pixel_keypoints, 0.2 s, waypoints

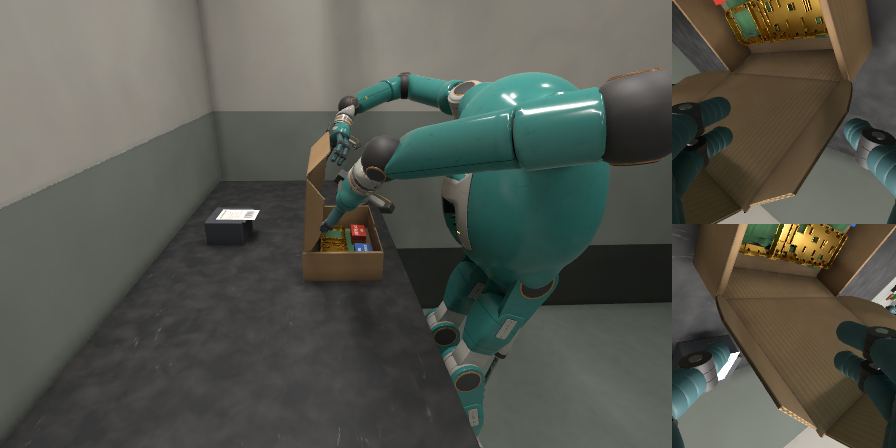R -20 -185 1087, -27 89 -38, 54 -19 -82, 74, tips 0 -47 145, 12 44 146, -12 43 146. L -1 -33 760, -32 29 90, -47 78 -42, 78, tips 0 51 145, 12 -44 147, -12 -45 147. Base. Camera 495, 1 -91 -42

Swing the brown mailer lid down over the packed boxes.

R499358520486409504500390516t500501500i500501500m500501500 L514445450489496477510444457t500495501i500500501m500500500 B500500500
